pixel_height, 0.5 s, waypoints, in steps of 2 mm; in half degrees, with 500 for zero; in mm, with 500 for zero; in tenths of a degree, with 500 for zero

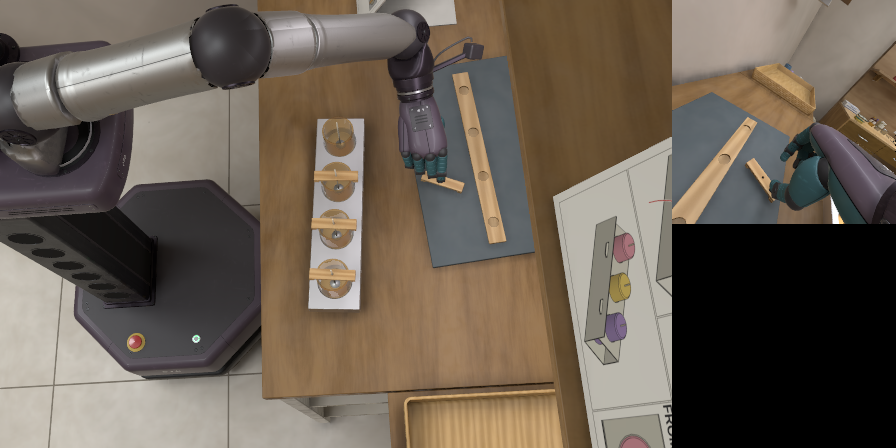R 85 1140 492, 14 97 -22, 8 -23 -97, 17, tips 15 24 124, 15 69 125, 6 44 74, -10 40 66, -21 39 60. Base. Camera 2010, -8 94 32, 100 8 0

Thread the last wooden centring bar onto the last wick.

R429164433517539463499t500500500i500500500m500500500r500500500l500500500 B500500500
